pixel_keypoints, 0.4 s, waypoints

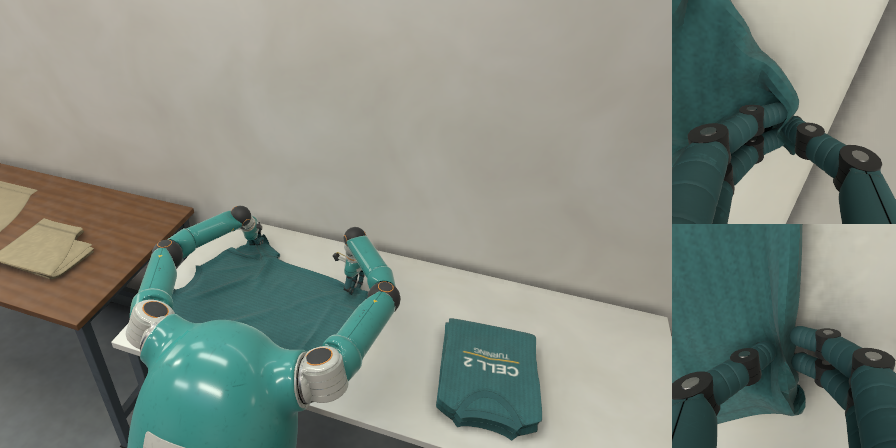R 62 227 1876, 0 78 63, 50 -55 67, 11, tips 0 -15 145, 12 13 147, -12 13 147. L -299 50 2054, 13 33 93, 4 -94 33, 0, tips 0 7 146, 12 -5 146, -12 -5 147. Base. Camera 1319, 2 -80 -60

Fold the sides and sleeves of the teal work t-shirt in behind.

R517558500515597502517592498t500507500i500492500m500492500 L414503500t500482490i500512494m500513494 B500500500
